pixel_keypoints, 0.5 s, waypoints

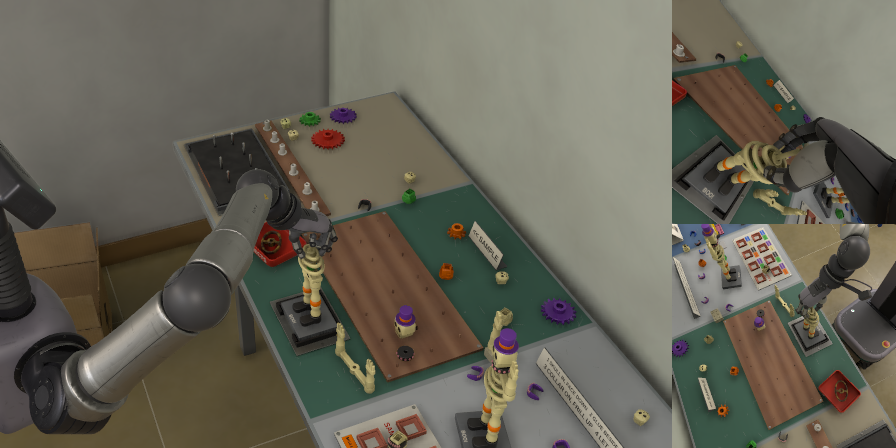R -44 48 1569, -1 76 65, 93 -24 29, 22, tips 13 22 104, 20 56 105, 5 56 105, -9 36 47. Base. Camera 1245, 1 -75 -66

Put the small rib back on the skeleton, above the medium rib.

R474461500461543499487533500t500496500i500505500m500505500r500500503 B500500500
